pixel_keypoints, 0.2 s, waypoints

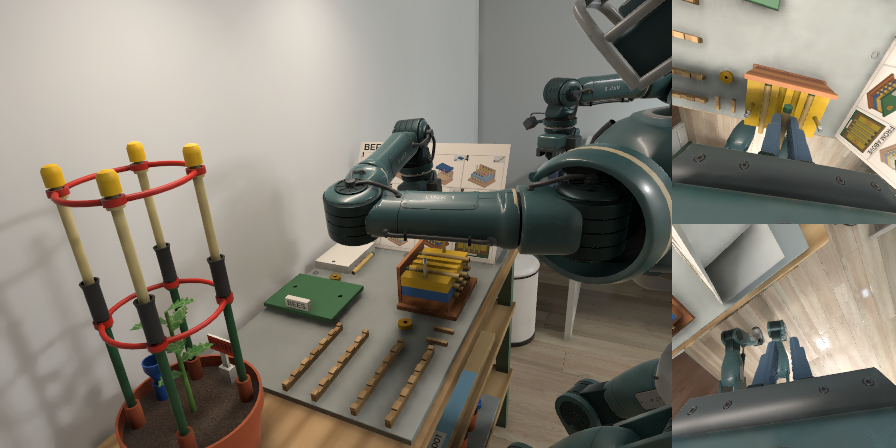R 523 -99 1099, 10 93 36, 77 -30 57, 18. L 188 17 981, 18 93 33, 49 -38 79, 10. Base. Camera 566, -11 -92 -37

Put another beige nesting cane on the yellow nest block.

R721362500 L578439496587516491584521499
